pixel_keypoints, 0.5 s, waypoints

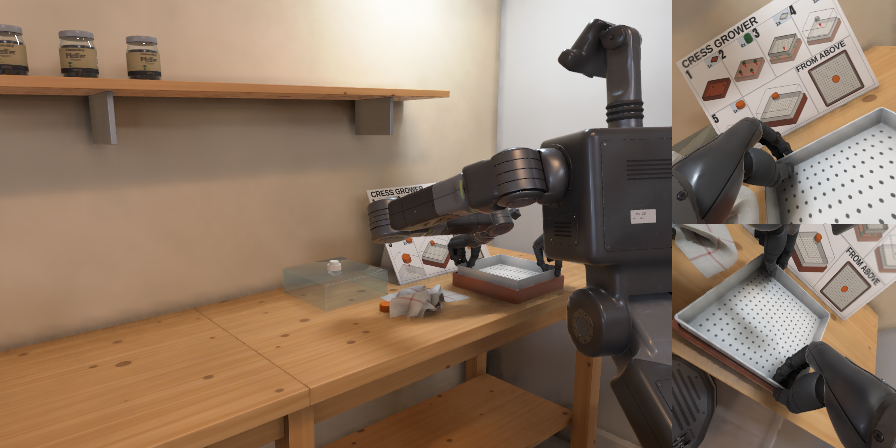R 595 132 1437, 20 98 -6, -57 16 81, 2, tips 15 36 125, 25 53 126, 6 53 124, -10 42 56, -22 41 51. L 374 121 1510, 6 89 44, 59 32 -74, 2, tips 15 -38 125, 23 -55 126, 6 -55 124, -10 -43 56, -22 -42 51. Base. Camera 1156, -2 -98 -18

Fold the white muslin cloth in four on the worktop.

R706486495722550490708552501t500492499i499512500m500511501r501497505l501498506 L630487496634547491622539501t500510500i500490500m500489501r500502508l501502506 B500500500
